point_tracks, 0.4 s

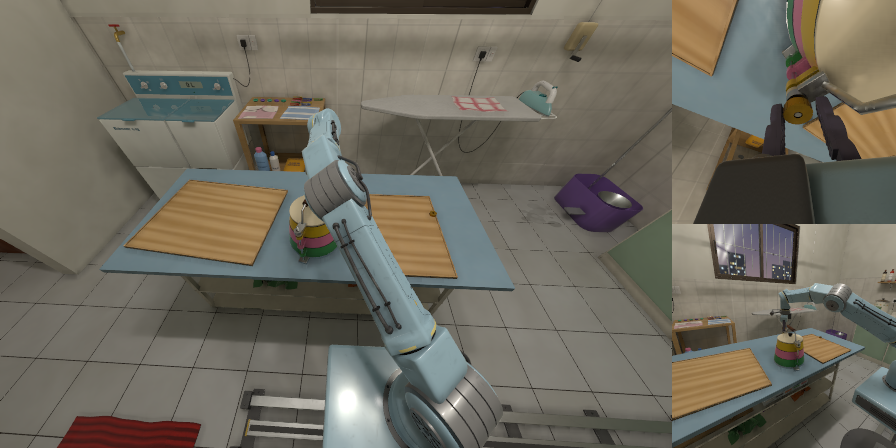R -34 -158 807, 0 67 74, -68 54 -49, 32. Base. Camera 675, 0 -67 -74
0: (324.4, 148.6, 0.718)
1: (330.6, 176.1, 0.819)
2: (320.4, 182.5, 0.794)
base: (0.000, 0.000, 0.000)

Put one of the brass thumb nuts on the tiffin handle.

0: (323.1, 147.7, 0.720)
1: (327.5, 174.4, 0.825)
2: (321.2, 182.4, 0.793)
